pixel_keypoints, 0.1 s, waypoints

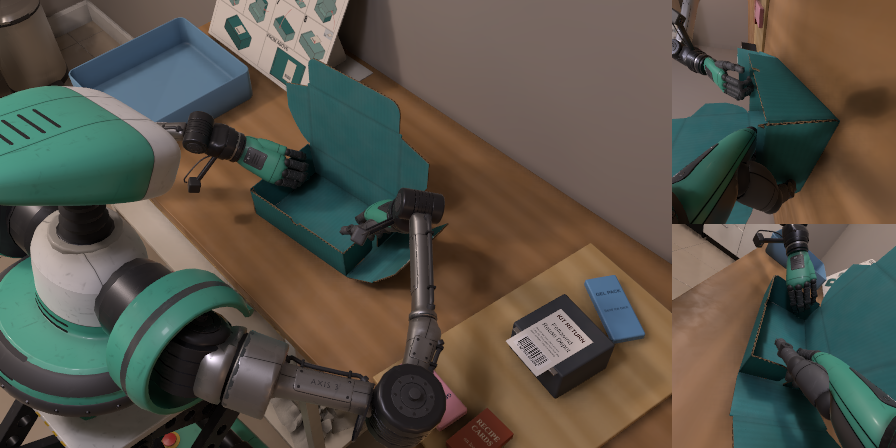R 86 47 1405, 9 68 72, -48 -61 63, 0, tips 65 96 80, 23 73 101, 5 76 107, -13 70 102, -31 63 88. L -90 -103 1573, 52 5 86, -74 -47 48, 14, tips 15 -33 123, 21 -64 125, 5 -62 126, -12 -60 122, -28 -60 109. Base. Camera 1157, -6 -65 -76

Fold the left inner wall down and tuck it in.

R542471502548544501543535501t499500500i500499501m500500500r500501499l500500499 L422418502450421503464434501t500501499i500498499m500499500r500497500l500496500 B500500500
